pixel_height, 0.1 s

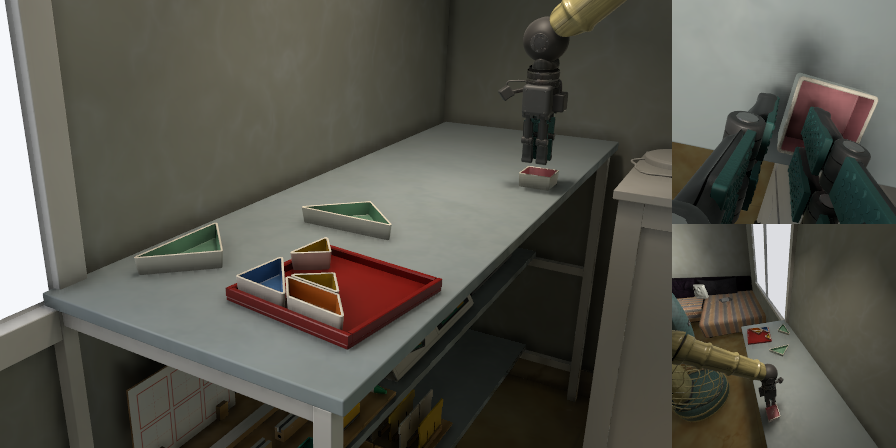R 419 356 1422, 4 100 6, 54 -8 84, 20. Base. Camera 436, 0 34 94, 100 0 0

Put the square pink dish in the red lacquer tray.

R537157067501500500500 B500500500
